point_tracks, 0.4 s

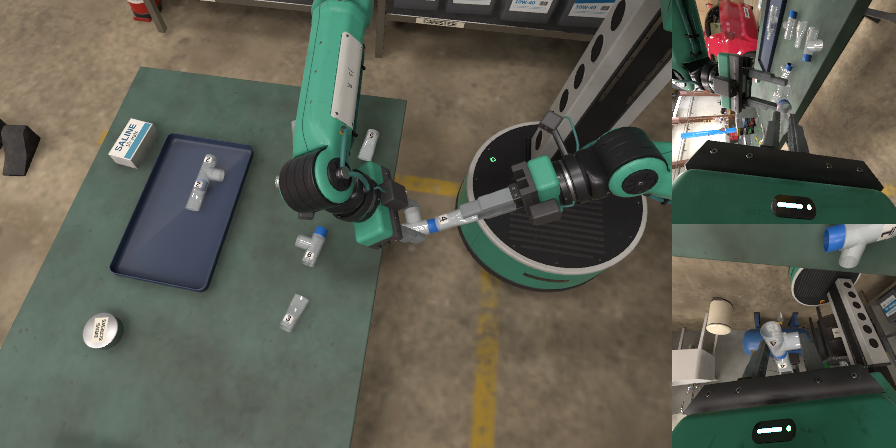R 119 -4 686, 69 23 68, -11 -90 42, 44. L 201 -17 660, -87 31 38, 47 32 82, 12. Camera 732, -4 -42 -91
0: (361.7, 199.6, 0.604)
1: (415.7, 239.2, 0.673)
2: (408.0, 202.3, 0.700)
10: (554.8, 183.8, 0.615)
11: (472.0, 215.0, 0.673)
12: (467.3, 207.7, 0.647)

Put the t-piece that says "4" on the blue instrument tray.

0: (362.6, 199.7, 0.603)
1: (416.3, 236.2, 0.674)
2: (409.7, 204.9, 0.697)
10: (550.5, 192.7, 0.640)
11: (467.8, 217.5, 0.682)
12: (466.4, 212.3, 0.664)
